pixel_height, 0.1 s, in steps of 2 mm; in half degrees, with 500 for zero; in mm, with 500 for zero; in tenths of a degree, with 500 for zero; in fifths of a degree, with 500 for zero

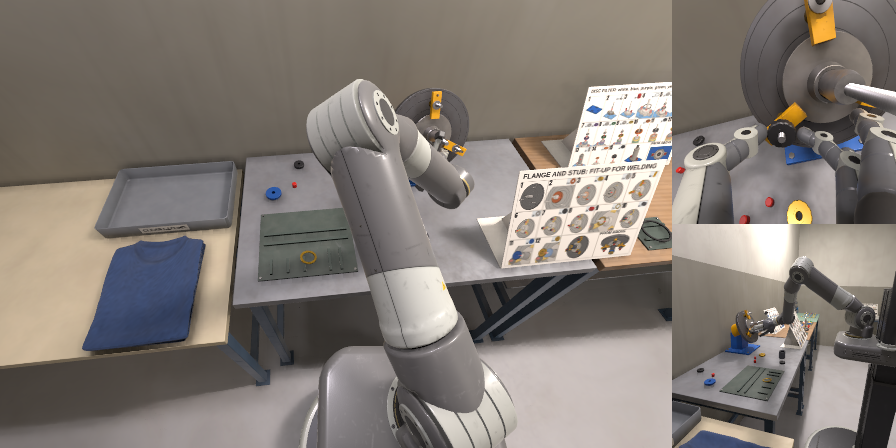R 238 646 742, -11 43 90, 96 28 -2, 39, tips 0 -34 176, 30 95 176, 0 28 177, -30 94 176. Base. Head 0 54. Camera 1693, 0 81 59, 100 0 0

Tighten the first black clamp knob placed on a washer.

R411154524500500500498t500501500i500500500m500500500r500501500 B500500500
